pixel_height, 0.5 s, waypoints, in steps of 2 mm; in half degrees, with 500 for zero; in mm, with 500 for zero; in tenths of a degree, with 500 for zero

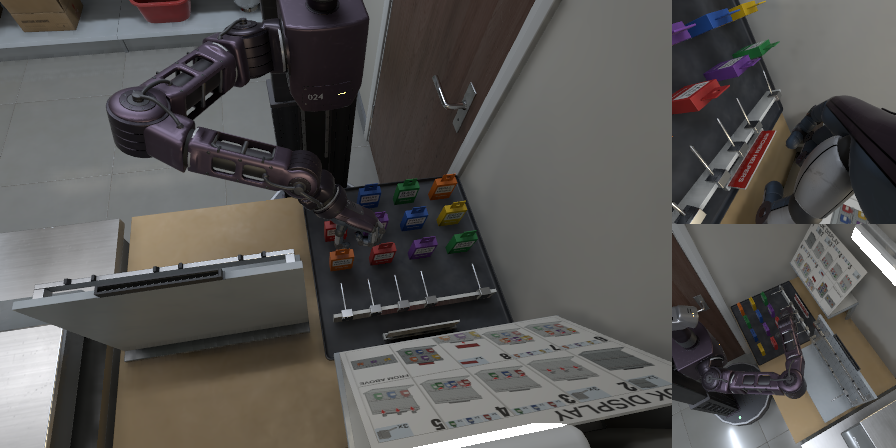R 71 682 304, 8 87 -48, 99 0 17, 21, tips 13 16 91, 14 63 92, 5 36 62, -8 34 56, -18 33 50. Base. Camera 1768, 3 89 46, 100 -4 0

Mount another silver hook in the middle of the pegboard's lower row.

R429261527500500500499t500500500i500500500m500500499r500500500l500500500 B500500500
